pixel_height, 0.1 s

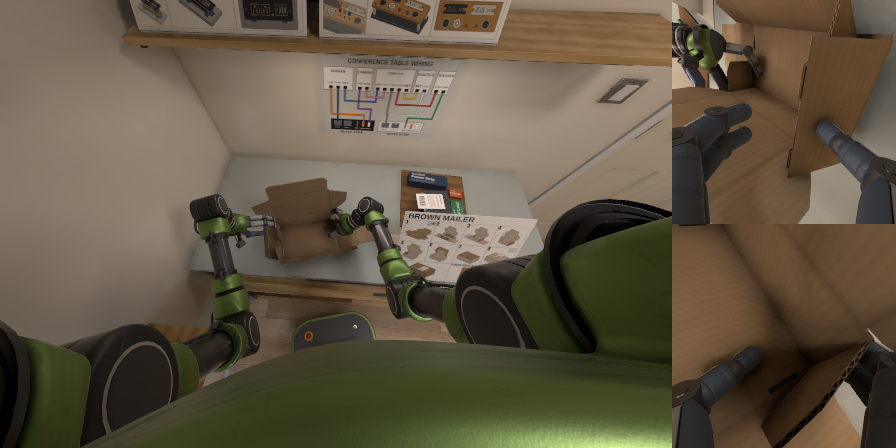R -36 866 466, -64 63 43, 27 -34 90, 54, tips 0 -29 143, 12 43 146, -12 43 147. L -255 742 374, 65 71 25, -70 70 -16, 58, tips 0 38 146, 12 -36 147, -12 -36 146. Base. Camera 892, 0 88 47, 100 0 0

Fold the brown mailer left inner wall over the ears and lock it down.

R327223015501501498504t500492502i500495500m500495500 L279224156500498500499t500498500i500500500m500500500 B500500500
